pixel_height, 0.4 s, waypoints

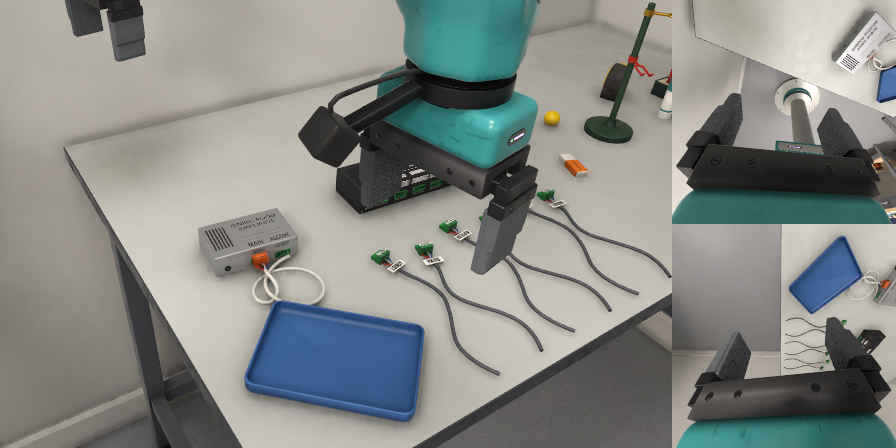R 86 273 373, 0 100 0, -71 0 71, 93. L -275 306 776, 0 100 0, 71 0 -71, 94. Camera 574, 3 61 79, 100 -5 0

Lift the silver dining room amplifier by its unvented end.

R424213297501513510442 L135059242497506505500
